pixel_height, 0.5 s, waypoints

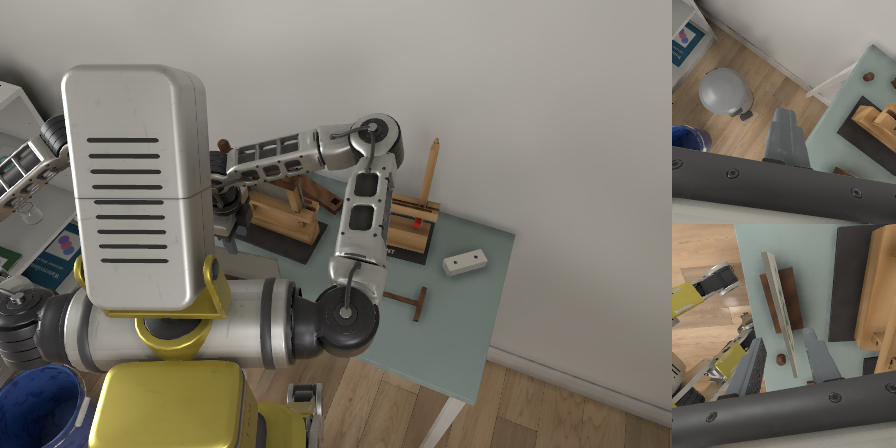R -222 823 570, 0 100 0, 25 0 97, 40. L -474 741 707, -1 87 49, 100 0 1, 0. Base. Camera 1006, -1 80 59, 100 1 0

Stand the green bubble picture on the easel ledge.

R241255122500500500500 L120165266 B500500500
